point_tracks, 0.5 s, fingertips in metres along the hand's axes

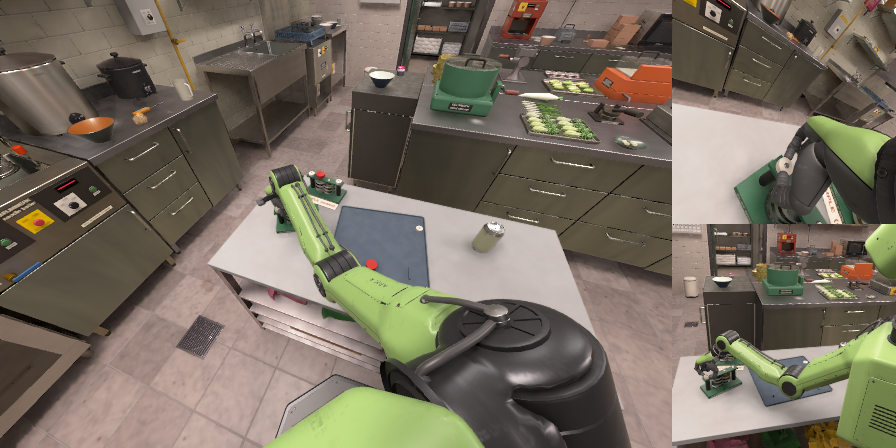R -198 -47 787, 3 65 76, -58 -61 54, 9, tips 18 30 106, 18 64 108, 7 44 66, -10 41 58. Head -28 49. Camera 633, 0 -66 -75
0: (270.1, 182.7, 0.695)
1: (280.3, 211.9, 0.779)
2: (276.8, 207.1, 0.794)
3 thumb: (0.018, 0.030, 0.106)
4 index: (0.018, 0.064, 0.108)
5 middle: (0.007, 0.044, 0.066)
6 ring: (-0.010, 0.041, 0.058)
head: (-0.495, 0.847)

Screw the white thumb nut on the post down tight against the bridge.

0: (279.6, 181.9, 0.704)
1: (278.9, 211.9, 0.780)
2: (278.3, 208.0, 0.793)
3 thumb: (0.020, 0.050, 0.095)
4 index: (0.022, 0.042, 0.094)
5 middle: (0.007, 0.045, 0.063)
6 ring: (-0.010, 0.042, 0.057)
